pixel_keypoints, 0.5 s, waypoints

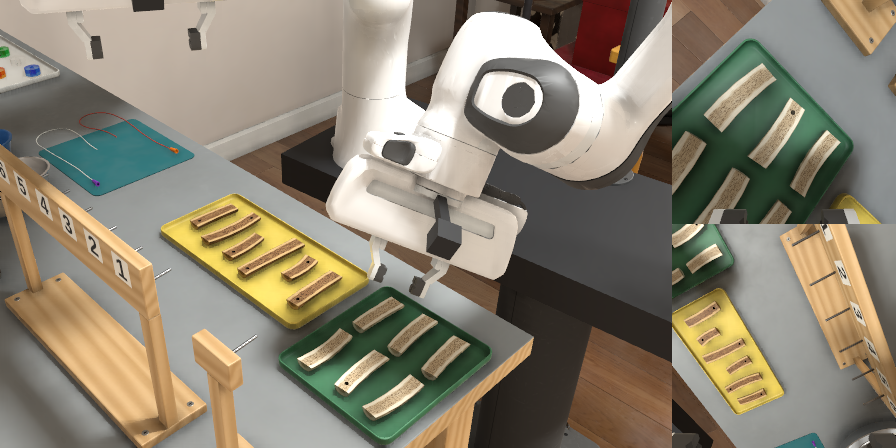R -177 -171 688, 0 87 50, -95 15 -26, 80. L 67 56 788, -37 92 15, -93 -34 -16, 35. Camera 609, 0 -83 -56

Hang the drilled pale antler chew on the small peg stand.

R293088500 L599455530532589540573623494
